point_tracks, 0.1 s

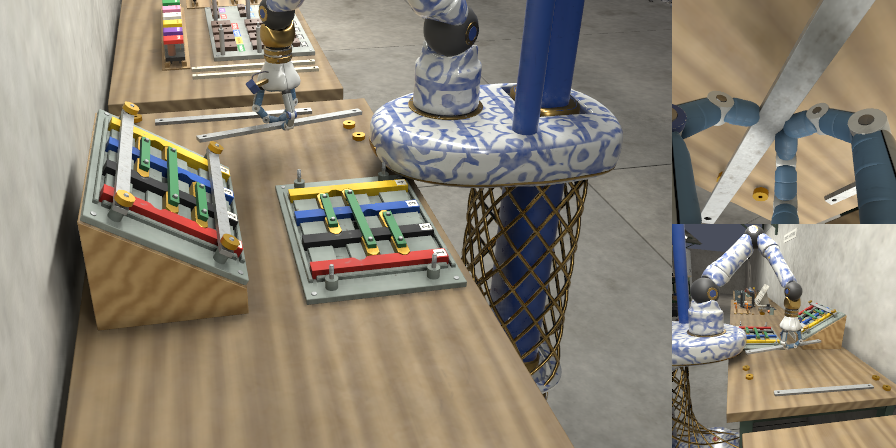R -123 -218 1778, -1 87 49, -45 -44 78, 13, tips 0 -29 132, 7 5 131, -4 5 131. Base. Camera 784, 0 -86 -51
0: (277.6, 71.7, 1.719)
1: (282.1, 126.8, 1.765)
2: (276.3, 121.7, 1.791)
3: (0.000, -0.029, 0.132)
4: (0.007, 0.005, 0.131)
5: (-0.004, 0.005, 0.131)
base: (0.000, 0.000, 0.000)

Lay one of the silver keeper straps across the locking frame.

0: (285.8, 66.9, 1.689)
1: (291.5, 122.6, 1.738)
2: (282.3, 118.5, 1.757)
3: (0.000, -0.015, 0.126)
4: (-0.010, -0.005, 0.114)
5: (0.013, -0.007, 0.113)
